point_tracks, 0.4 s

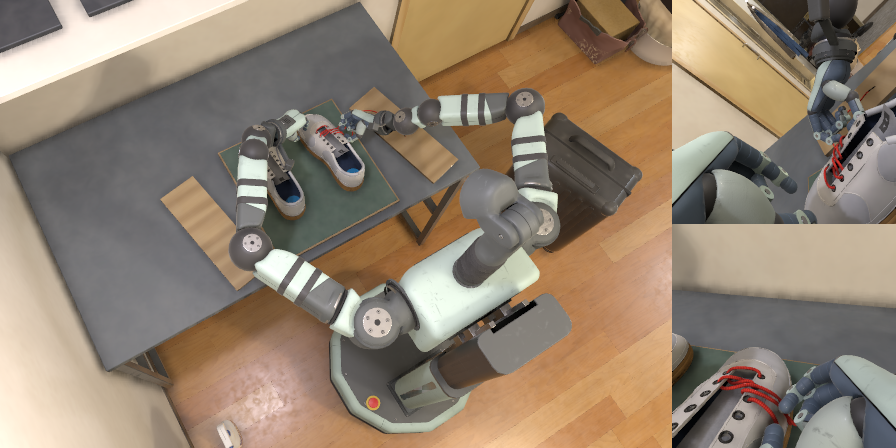R 19 -249 1608, -68 56 48, -39 -83 41, 5, tips 15 27 90, 15 53 91, 5 36 62, -8 34 56. L -92 -240 1513, 14 14 98, -61 79 -2, 9, tips 12 -24 105, 13 -55 106, 5 -36 62, -8 -34 55. Base. Camera 2260, 6 -35 -94
0: (372.2, 105.5, 1.550)
1: (343.6, 137.1, 1.603)
2: (340.1, 130.2, 1.613)
3: (0.015, 0.027, 0.090)
4: (0.015, 0.053, 0.091)
5: (0.005, 0.036, 0.062)
6: (-0.008, 0.034, 0.056)
10: (290.2, 117.1, 1.396)
11: (296.7, 136.0, 1.513)
12: (303.5, 127.1, 1.514)
13: (0.012, -0.024, 0.105)
14: (0.013, -0.055, 0.106)
15: (0.005, -0.036, 0.062)
16: (-0.008, -0.034, 0.055)
base: (0.000, 0.000, 0.000)

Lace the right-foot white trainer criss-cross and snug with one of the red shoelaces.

0: (371.9, 105.8, 1.550)
1: (343.1, 136.9, 1.604)
2: (340.1, 131.0, 1.613)
3: (0.015, 0.030, 0.090)
4: (0.015, 0.049, 0.091)
6: (-0.008, 0.034, 0.055)
10: (290.1, 117.1, 1.396)
11: (296.6, 136.0, 1.513)
12: (303.4, 127.2, 1.514)
13: (0.012, -0.024, 0.104)
